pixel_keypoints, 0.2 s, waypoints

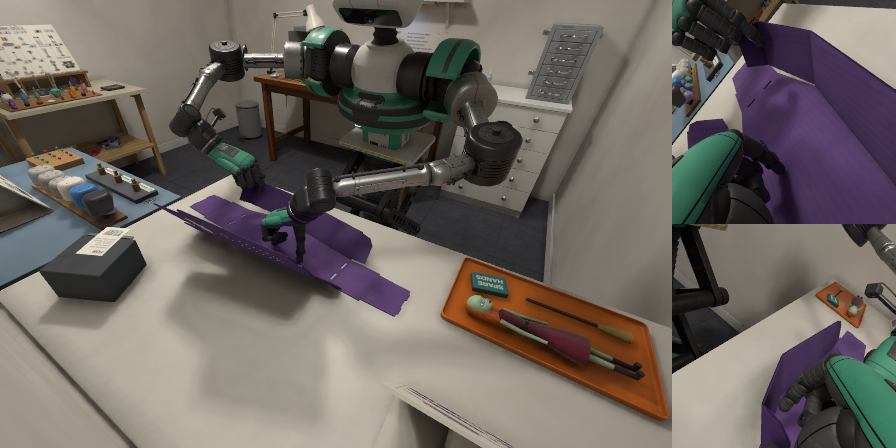R -229 -100 828, 13 74 66, 95 11 -30, 18, tips 13 25 124, 15 73 126, 6 43 75, -10 40 67, -21 39 60. L -118 58 718, -10 85 51, 76 40 -51, 49, tips 16 -3 125, 15 -90 126, 6 -44 74, -10 -40 66, -22 -39 59. Base. Camera 1272, 3 -81 -59

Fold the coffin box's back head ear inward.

R398365486407427486421430480t502497500i500499500m500500500r499500500l500500499 L452478518463552515441532520t506499500i501492499m500500499r500500500l500500500 B500500500
